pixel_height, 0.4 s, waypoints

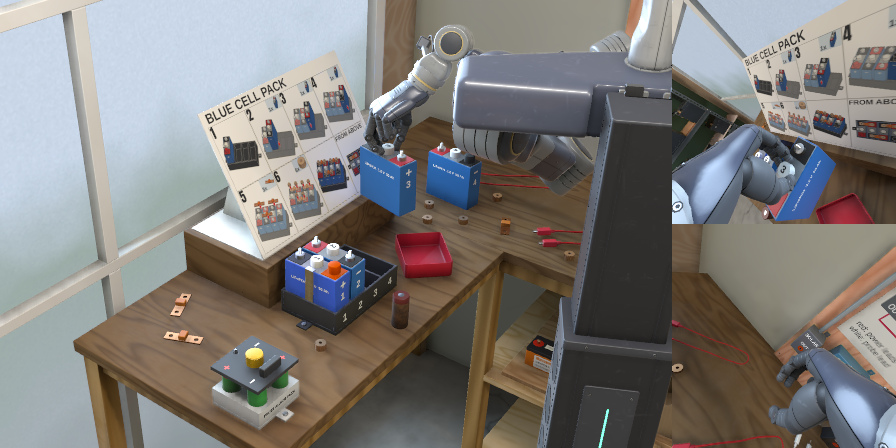R 567 854 1810, 0 100 0, 35 0 94, 34, tips 15 22 125, 24 72 125, 7 72 125, -10 40 66, -22 39 60. L 111 812 1622, 1 100 1, 98 -1 19, 14, tips 15 -33 124, 23 -60 125, 5 -64 126, -10 -43 56, -22 -42 51. Base. Camera 1085, 1 52 85, 100 -1 0

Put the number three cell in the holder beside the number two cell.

R595125232500500500501t500500500i500500500m500500500r500500500l500500500 L364172251498473501486t502474490i498511496m501517491r500500500l500500500 B500500500
